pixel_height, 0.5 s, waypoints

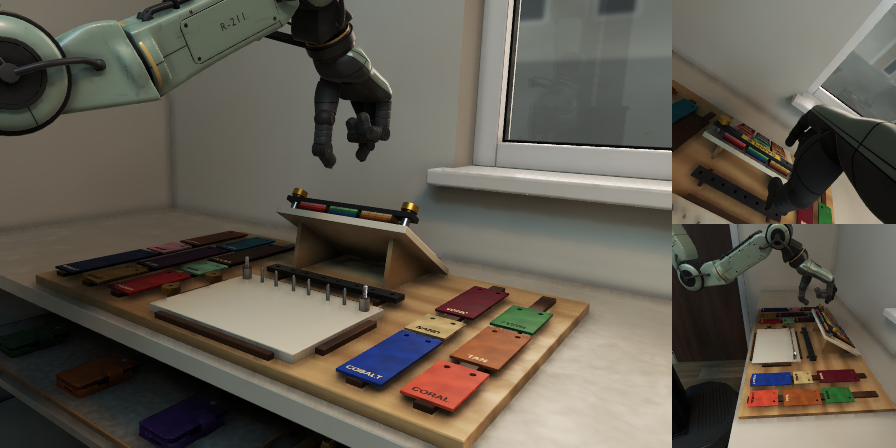R 17 63 815, -1 100 8, 61 -6 79, 38, tips 20 17 140, 20 95 140, 8 52 90, -14 48 80. Camera 277, 0 20 98, 100 -3 0

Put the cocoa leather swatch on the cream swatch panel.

R307167195509542503481t501517495i502484497m501499496r500500496
